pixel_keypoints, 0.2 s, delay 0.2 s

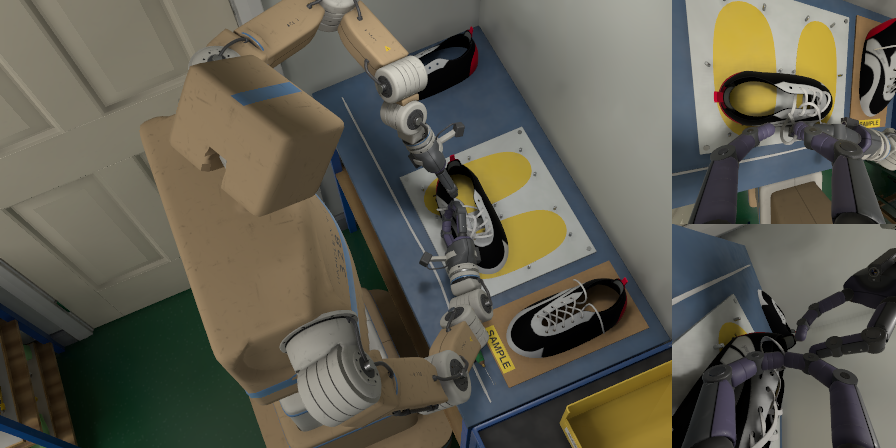R 239 -39 1722, -11 -88 46, 19 -47 -86, 0, tips 0 -8 131, 0 5 132. L 234 -78 1702, 46 54 70, 34 63 -70, 21, tips 0 19 146, 0 -18 146. Base. Camera 1660, -12 -41 -90

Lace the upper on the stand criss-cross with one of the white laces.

R623546498611473498613466498t500506496i500489493 L589390500614450501608435499t500500500i500500500 B500500500
